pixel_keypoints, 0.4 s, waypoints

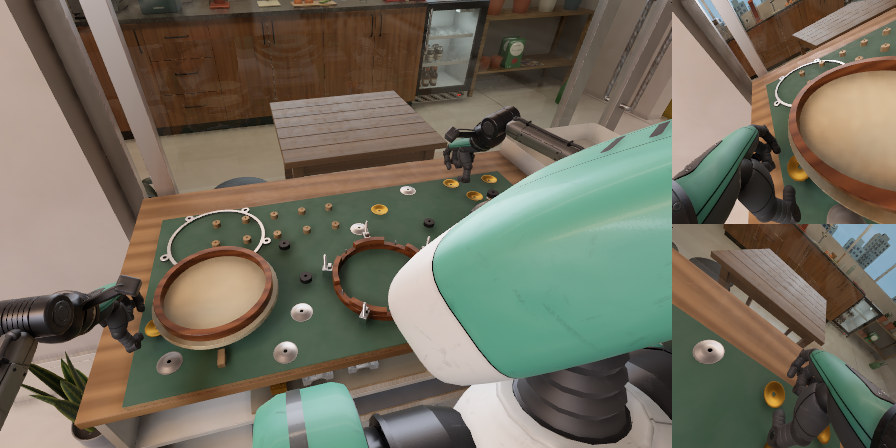R 323 -131 977, 1 78 63, -22 -61 76, 31, tips 16 16 108, 16 79 108, 6 44 75, -10 40 66, -21 39 59. L -344 181 636, 21 71 68, 33 60 -73, 31, tips 16 -15 107, 16 -79 108, 6 -44 74, -10 -40 66, -21 -39 60. Base. Camera 569, -1 -77 -64

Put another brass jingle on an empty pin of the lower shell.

R625366500619433503613421497t500500500i500500500m500500500r500500500l500500500 L284598534324669533325640526t501497499i501504500m500500500r500500500l500500500 B500500500
